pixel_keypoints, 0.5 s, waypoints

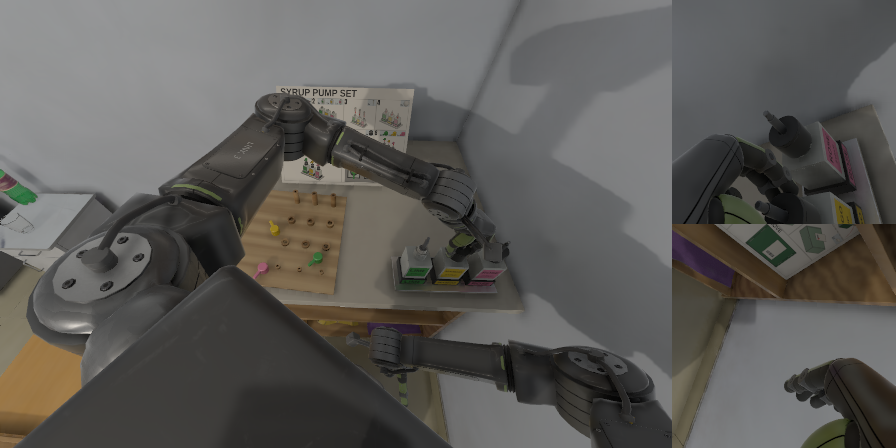R 194 395 618, 23 95 23, 59 -32 74, 96, tips 15 -12 123, 21 106 124, 4 106 125, -13 107 122, -28 104 102. L 283 58 559, 0 61 79, -95 25 -19, 34, tips 15 -21 125, 24 -70 126, 7 -70 126, -10 -40 66, -21 -39 60. Base. Head 37 53. Camera 1418, 0 -60 -80

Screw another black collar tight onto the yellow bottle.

R568674500t500500500i500500500r500500500 L648487499614533515631540484t501480495i499509497m499508496r500500497l501500497 B500500500
